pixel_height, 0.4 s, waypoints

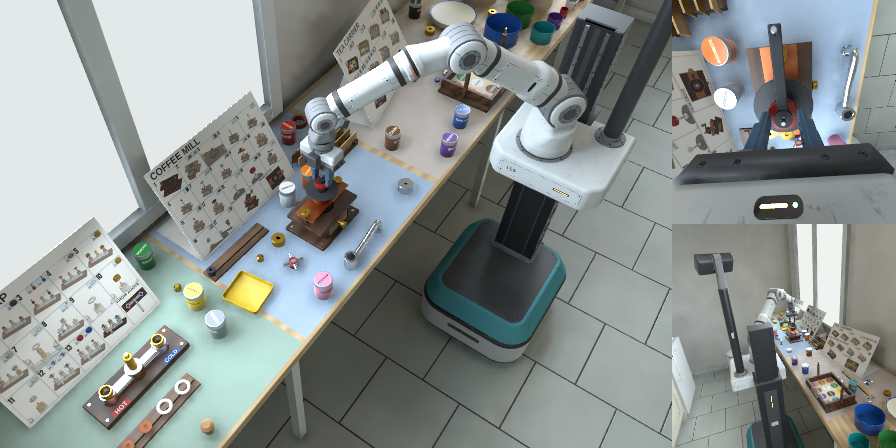R -37 1221 1129, -1 100 -1, 81 0 -59, 35. Base. Camera 1410, 0 78 62, 100 0 0

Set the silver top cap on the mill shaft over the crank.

R323159233501499500500 B501500500
